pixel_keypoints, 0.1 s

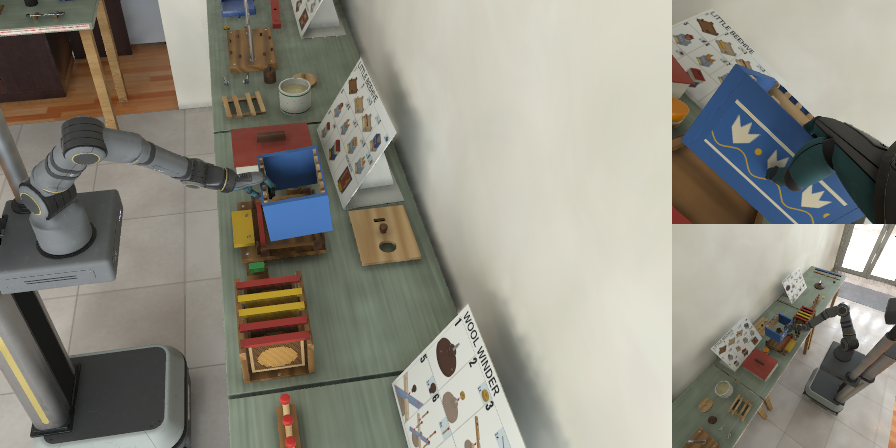R -187 -79 1795, 41 55 73, 88 -44 -17, 10, tips 12 24 104, 18 47 104, 3 45 105. Base. Camera 1350, 0 -73 -69

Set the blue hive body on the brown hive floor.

R399418520420459518425453519t501521493i499493497m501491495
